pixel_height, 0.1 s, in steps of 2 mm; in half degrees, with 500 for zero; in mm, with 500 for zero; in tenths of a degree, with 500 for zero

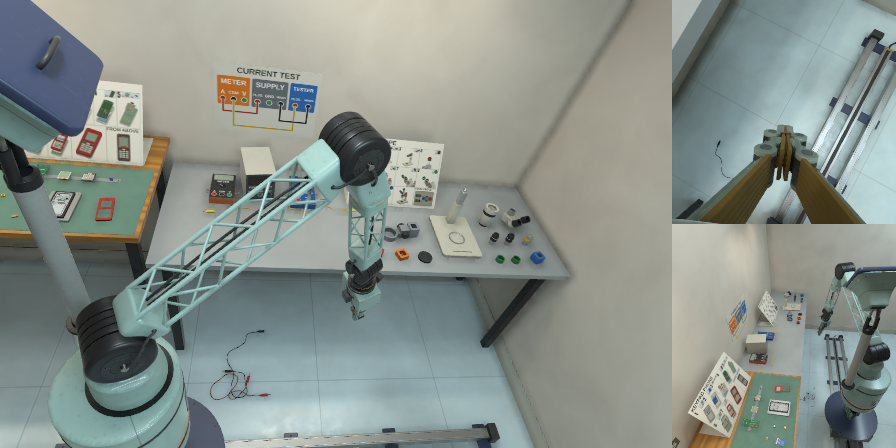R 300 1264 860, 15 98 15, 45 6 -89, 0. Base. Camera 1940, 12 69 72, 98 -17 0

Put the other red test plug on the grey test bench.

R355315334504498505530 B500500500
